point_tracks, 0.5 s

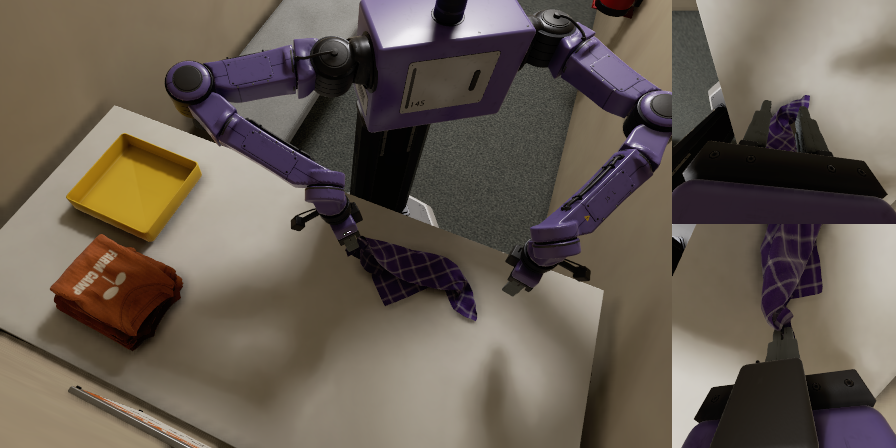R 35 46 1069, 28 57 78, 36 69 -63, 2. L 398 130 1021, -2 48 87, -56 72 -41, 36. Base. Camera 1093, 2 -49 -87
0: (336.1, 212.7, 0.976)
1: (348.4, 239.2, 1.076)
2: (352.0, 246.1, 1.062)
10: (534.9, 258.6, 0.916)
11: (508.1, 290.7, 1.009)
12: (518.2, 271.6, 1.032)
base: (0.000, 0.000, 0.000)

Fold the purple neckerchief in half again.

0: (332.0, 213.9, 0.981)
1: (346.0, 239.2, 1.082)
2: (349.9, 246.8, 1.066)
10: (472.6, 263.3, 0.937)
11: (449.2, 292.4, 1.033)
12: (465.4, 277.5, 1.051)
